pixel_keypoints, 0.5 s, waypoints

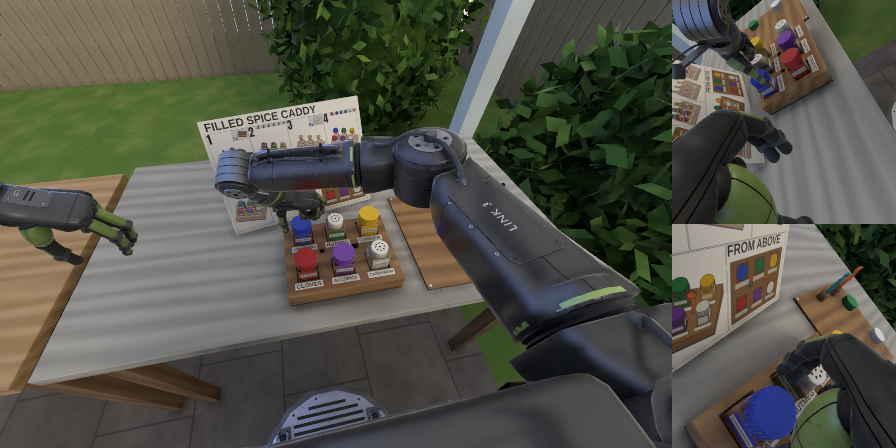R -84 -11 617, 0 65 76, 81 -45 37, 69, tips 13 4 125, 24 88 125, 6 88 125, -10 41 59, -22 40 54. L -398 47 433, 0 65 76, -94 27 -23, 61, tips 15 -9 125, 24 -85 126, 6 -85 126, -10 -40 66, -21 -39 60. Base. Head -11 50. Camera 573, 0 -64 -77

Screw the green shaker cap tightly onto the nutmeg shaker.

R489430455475506453506474470t502500500i500501500m500501500r500499506l500499505 L202463497236550497293528499t500500500i500500500m500499500r500500500l500500500 B500500500 E501500
